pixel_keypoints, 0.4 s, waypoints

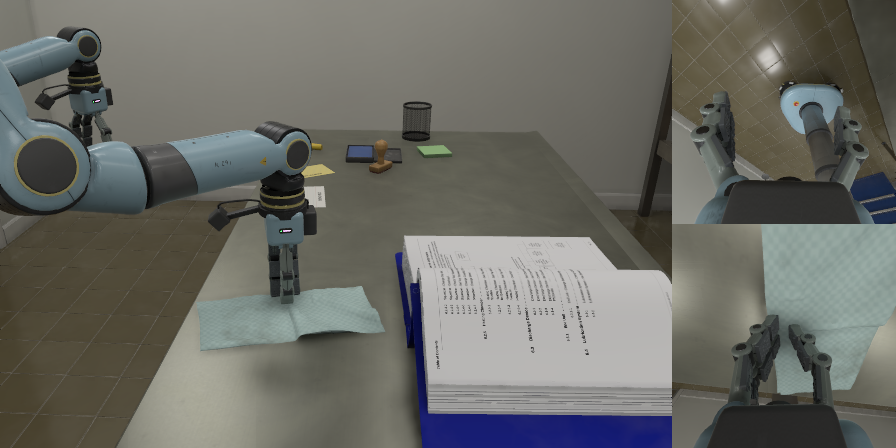R -76 107 920, 0 92 40, 18 39 -90, 12. L -514 -149 1299, 0 91 40, 76 26 -60, 104. Camera 478, 0 -92 -40

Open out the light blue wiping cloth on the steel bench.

R468483531471580531468597528 L254313500
